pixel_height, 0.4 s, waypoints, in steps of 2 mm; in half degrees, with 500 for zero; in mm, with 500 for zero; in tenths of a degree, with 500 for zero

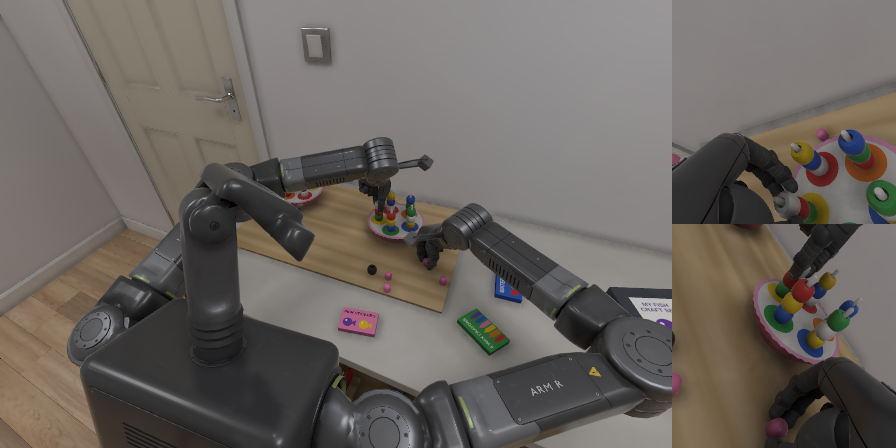R 186 619 585, 0 100 0, -17 0 99, 14, tips 15 32 124, 24 61 126, 6 61 126, -10 40 66, -21 39 59. L 81 543 727, 0 100 0, 1 0 -100, 20, tips 15 -30 124, 23 -64 126, 6 -66 126, -10 -41 62, -22 -40 56. Base. Camera 1403, -4 64 77, 100 7 0

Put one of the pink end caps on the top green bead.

R427260392500500500486t501510497i499494498m500495498r500500497l500500498 L375192452500505500504t500502500i500498500m500498500r500500502l501500501 B500500500
